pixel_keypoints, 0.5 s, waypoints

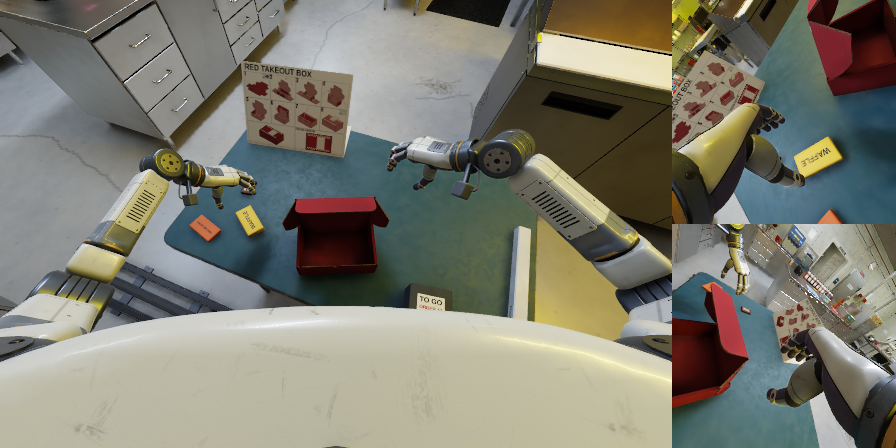R 170 -119 629, -20 31 93, -76 -64 5, 62, tips 15 8 125, 21 85 126, 4 85 125, -13 86 122, -27 88 109. L -304 -79 782, 0 47 88, -84 48 -26, 89, tips 15 5 124, 21 -99 125, 4 -99 125, -13 -99 122, -27 -96 106. Base. Head 0 62. Camera 1562, 0 -47 -88

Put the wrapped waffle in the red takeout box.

R582426643570471620549444619t500500500i500500500m500500500r500500500l500500499 L397451612396492601423472595t500500500i500500500m500500500r500500500l499497498 B500500500
